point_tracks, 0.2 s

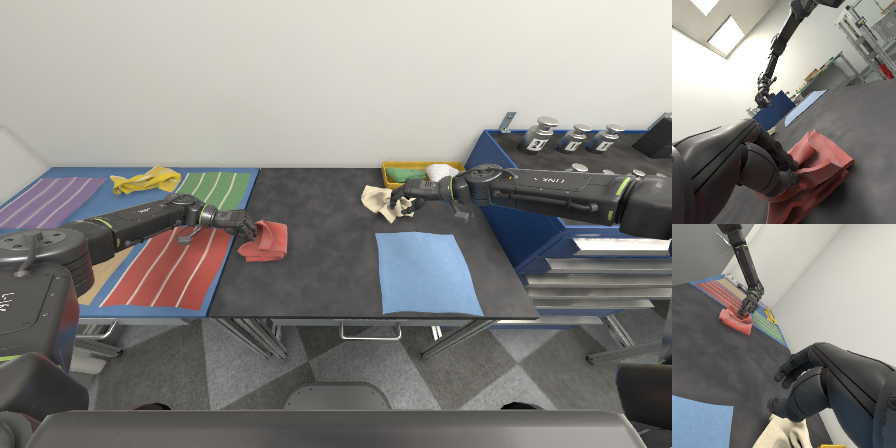R 175 -44 616, -34 48 81, -84 -54 -3, 20, tips 13 23 105, 20 56 106, 5 55 105, -8 34 55, -18 33 50. L -243 38 664, 50 56 66, -87 31 39, 0, tips 12 -26 104, 20 -35 103, 5 -36 104, -8 -36 47, -18 -35 42. Base. Head 0 50. Camera 1376, 0 -64 -77
0: (428.1, 179.1, 0.519)
1: (404.5, 210.8, 0.617)
2: (392.5, 202.9, 0.615)
3: (0.013, 0.023, 0.105)
4: (0.020, 0.056, 0.106)
5: (0.005, 0.055, 0.105)
6: (-0.008, 0.034, 0.055)
7: (-0.018, 0.033, 0.050)
10: (218.7, 212.0, 0.584)
11: (250.5, 236.9, 0.668)
12: (255.3, 234.9, 0.660)
13: (0.012, -0.026, 0.104)
14: (0.020, -0.035, 0.103)
15: (0.005, -0.036, 0.104)
16: (-0.008, -0.036, 0.047)
17: (-0.018, -0.035, 0.042)
base: (0.000, 0.000, 0.000)
head: (-0.001, 0.874)

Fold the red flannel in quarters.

0: (428.2, 179.2, 0.519)
1: (404.6, 210.8, 0.617)
2: (392.5, 202.9, 0.615)
5: (0.006, 0.056, 0.105)
7: (-0.017, 0.033, 0.050)
10: (219.1, 212.4, 0.585)
11: (250.7, 237.1, 0.669)
12: (255.6, 235.2, 0.661)
13: (0.015, -0.048, 0.096)
14: (0.017, -0.030, 0.100)
15: (0.004, -0.029, 0.100)
16: (-0.008, -0.035, 0.047)
17: (-0.018, -0.035, 0.043)
head: (0.001, 0.874)
